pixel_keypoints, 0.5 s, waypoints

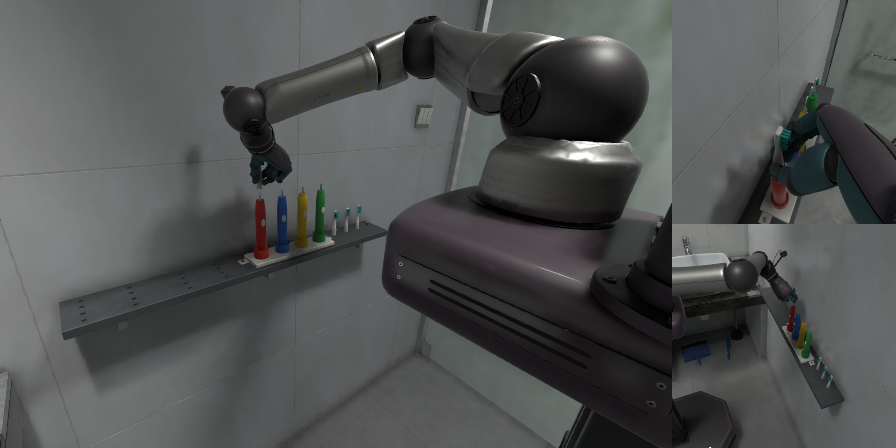R -182 -110 773, -47 60 65, 70 -21 69, 6, tips 15 35 124, 24 56 126, 7 56 125, -10 43 56, -22 42 51. Base. Camera 415, 6 -93 -37

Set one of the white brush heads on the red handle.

R441385504422441510428438504t501508498i499494498m500497499r500500500l500500500 B500500500
